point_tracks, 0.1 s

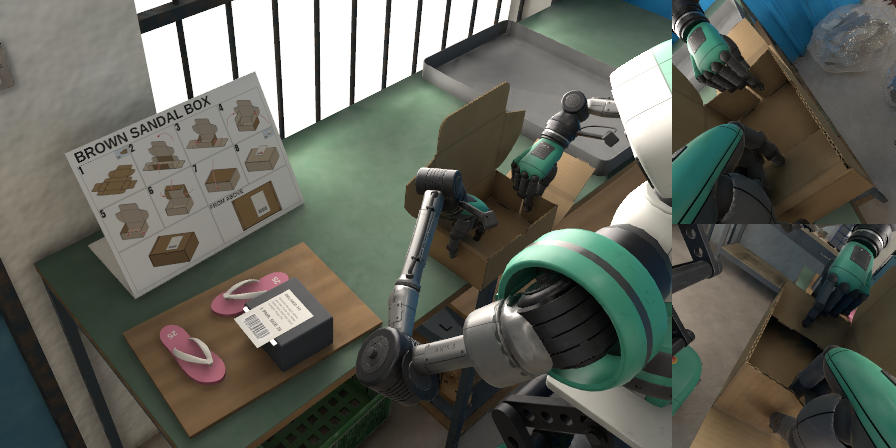R 411 -40 1509, -9 84 53, -75 30 -59, 0, tips 16 43 123, 17 54 125, 6 45 63, -10 43 56, -22 42 50. L 250 40 1389, -5 75 66, -73 42 -54, 36, tips 15 -14 124, 15 -86 125, 6 -44 74, -10 -40 66, -21 -39 60. Base. Camera 1867, 1 -73 -69
0: (543.1, 153.2, 1.445)
1: (532.1, 202.7, 1.515)
2: (526.6, 205.3, 1.503)
3: (0.016, 0.043, 0.123)
4: (0.017, 0.054, 0.125)
5: (0.006, 0.045, 0.063)
6: (-0.010, 0.043, 0.056)
7: (-0.022, 0.042, 0.050)
10: (475.0, 195.8, 1.309)
11: (454.4, 249.9, 1.373)
12: (472.7, 237.2, 1.404)
13: (0.015, -0.014, 0.124)
14: (0.015, -0.086, 0.125)
15: (0.006, -0.044, 0.074)
16: (-0.010, -0.040, 0.066)
17: (-0.021, -0.039, 0.060)
base: (0.000, 0.000, 0.000)

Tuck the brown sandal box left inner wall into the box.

0: (542.2, 156.2, 1.450)
1: (532.1, 205.7, 1.519)
2: (526.5, 208.4, 1.507)
3: (0.028, 0.073, 0.106)
4: (0.023, 0.023, 0.108)
5: (0.006, 0.045, 0.062)
6: (-0.010, 0.043, 0.055)
7: (-0.022, 0.042, 0.051)
10: (473.8, 197.1, 1.310)
11: (453.3, 251.0, 1.374)
12: (470.5, 239.3, 1.403)
13: (0.015, -0.017, 0.124)
14: (0.015, -0.085, 0.125)
15: (0.006, -0.043, 0.074)
